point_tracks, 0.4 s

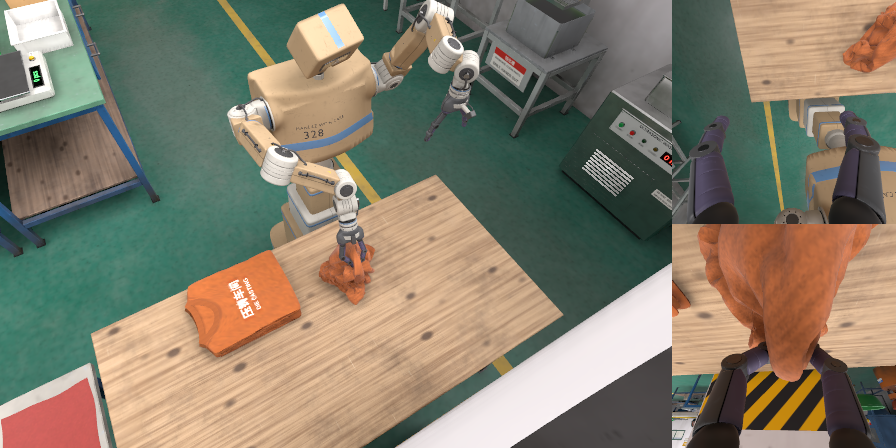R 63 133 1377, 15 85 51, 94 -28 18, 3, tips 0 -7 146, 0 13 148. L 360 -306 1308, -1 55 83, -89 38 -26, 126, tips 0 75 146, 0 -74 147. Base. Camera 2178, 1 -55 -83
0: (348.9, 232.8, 1.315)
1: (350.3, 262.8, 1.375)
2: (356.6, 260.8, 1.379)
3: (0.000, -0.007, 0.146)
4: (0.000, 0.013, 0.148)
10: (455.0, 99.5, 1.207)
11: (426.9, 136.4, 1.288)
12: (463.3, 122.2, 1.327)
13: (0.000, 0.075, 0.146)
14: (0.000, -0.074, 0.147)
base: (0.000, 0.000, 0.000)

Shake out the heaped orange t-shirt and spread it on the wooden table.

0: (351.9, 211.6, 1.252)
1: (357.6, 246.0, 1.296)
2: (363.1, 243.8, 1.301)
3: (0.000, 0.026, 0.123)
4: (0.000, -0.036, 0.110)
10: (455.2, 99.5, 1.208)
11: (427.0, 136.4, 1.288)
12: (463.4, 122.2, 1.327)
